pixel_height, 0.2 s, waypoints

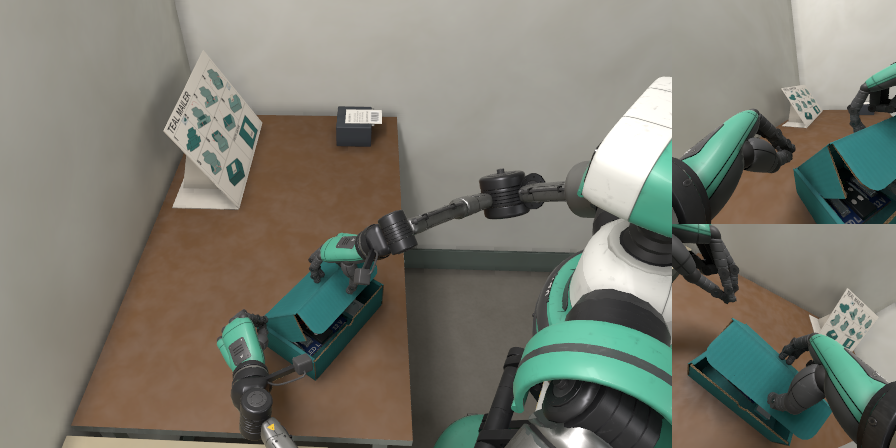R -19 856 689, -8 100 3, -89 -8 45, 54, tips 15 12 124, 24 81 126, 7 81 125, -10 40 66, -22 39 59. L -161 857 590, 14 66 74, 57 56 -60, 0, tips 14 -42 124, 24 -48 125, 6 -51 125, -10 -41 62, -22 -40 56. Base. Camera 1028, -1 71 71, 100 2 0

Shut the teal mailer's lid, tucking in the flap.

R333281172500500500499t500500500i499499500m500500500r500500500l500500500 L262313170493516511500t500497499i500499500m500501500r500500501l500500501 B500500500
